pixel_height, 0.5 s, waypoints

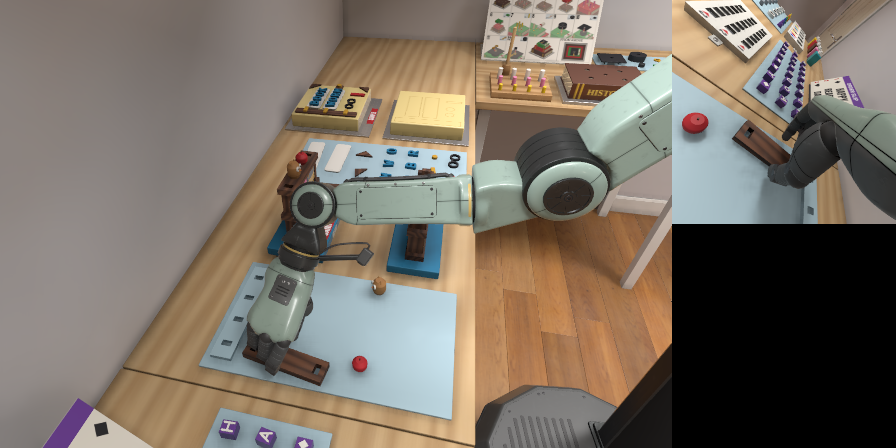R -111 645 416, -17 98 5, -38 -2 -92, 31, tips 20 22 149, 20 91 150, 8 52 90, -13 48 80. Camera 690, -2 66 75, 100 3 0

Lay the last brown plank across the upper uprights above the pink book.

R284355026500500500501t500500500i500500500m500500500r500500500
